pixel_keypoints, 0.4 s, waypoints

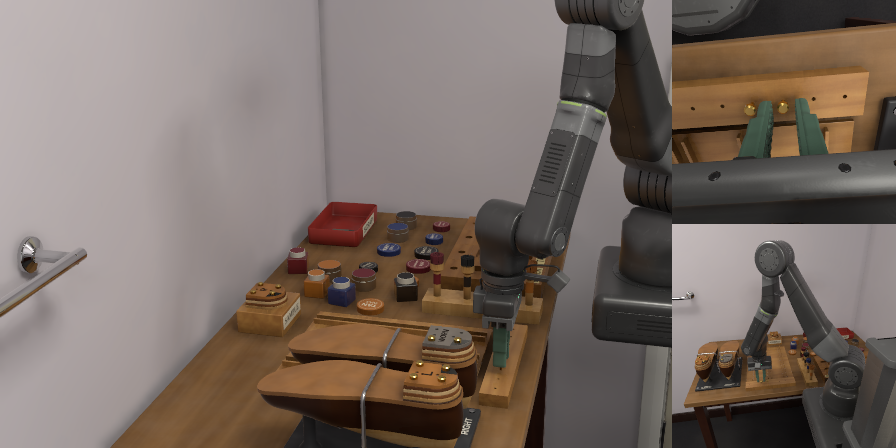R 267 213 1504, 3 94 35, -30 34 -89, 19. Base. Camera 783, -4 -94 -35

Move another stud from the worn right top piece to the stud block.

R646520421
